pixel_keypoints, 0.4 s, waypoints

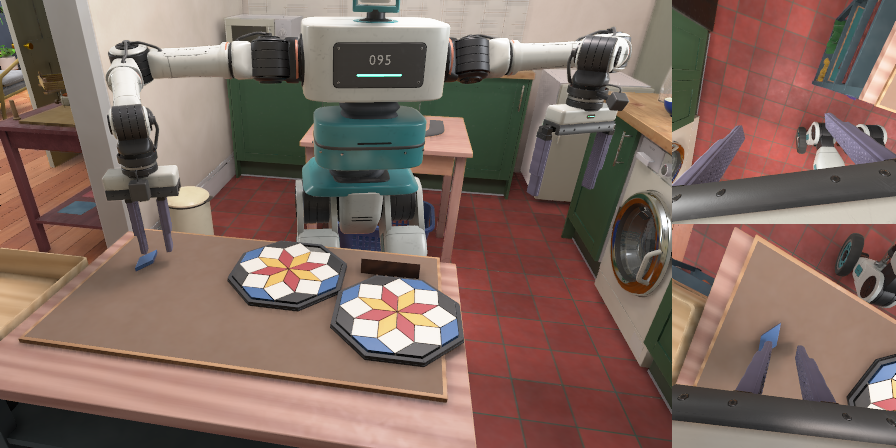R -370 45 949, 0 88 48, 98 -8 16, 38. L 470 -80 958, -2 88 47, -96 12 -27, 128. Base. Camera 545, 1 -88 -48

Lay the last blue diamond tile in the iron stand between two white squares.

R297457503294537504322534501 L738357499693447501751436499 B500500500
